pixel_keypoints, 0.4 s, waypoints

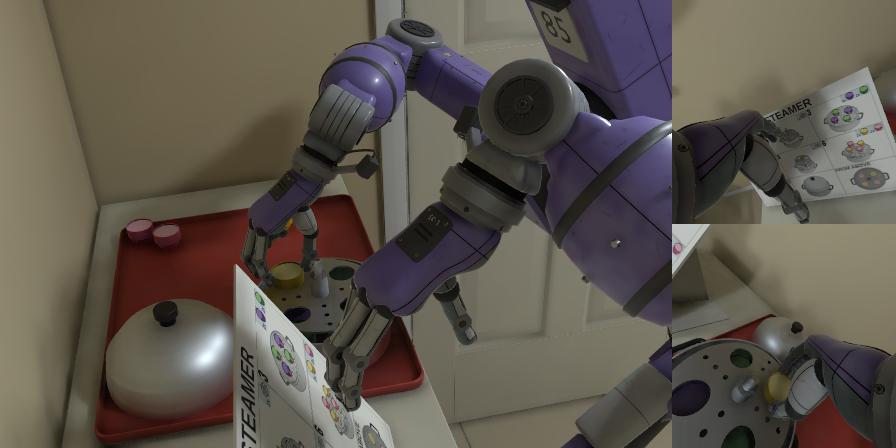R -68 62 1056, 7 86 51, -91 27 -31, 39, tips 15 19 124, 24 73 125, 6 73 126, -10 42 56. L 56 108 629, 7 86 51, 91 -26 31, 96, tips 15 12 123, 21 -106 124, 4 -106 125, -13 -107 122. Base. Camera 693, -7 -86 -51

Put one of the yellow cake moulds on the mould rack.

R440453501471556502428576500t500496500i500504500m500504500r500500501 L562508500i500499499 B500500500
